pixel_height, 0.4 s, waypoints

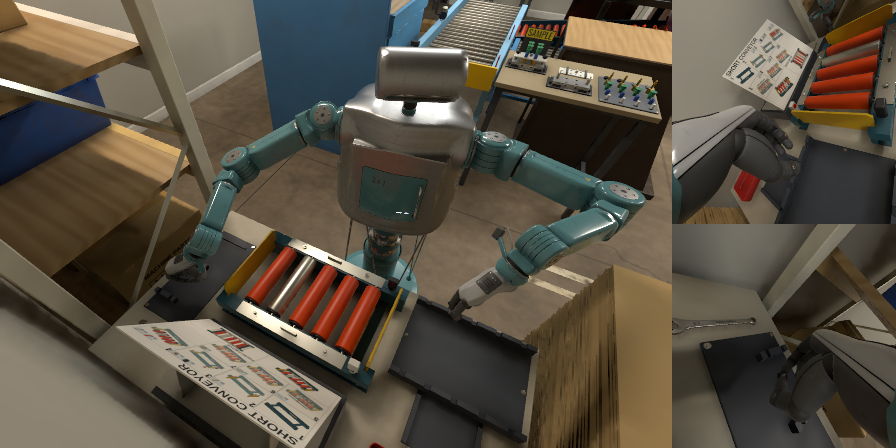R -447 874 511, -1 100 0, -100 -1 0, 2, tips 17 34 106, 18 58 107, 6 44 65. L 304 694 340, -1 100 0, 89 1 45, 20, tips 15 -29 125, 21 -64 125, 4 -64 125. Base. Camera 941, 1 76 65, 100 -1 0

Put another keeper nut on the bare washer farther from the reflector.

R199282110500465500498t500501499i500497499m500500500 L461307247t500500500i500500500m500500500 B500500500
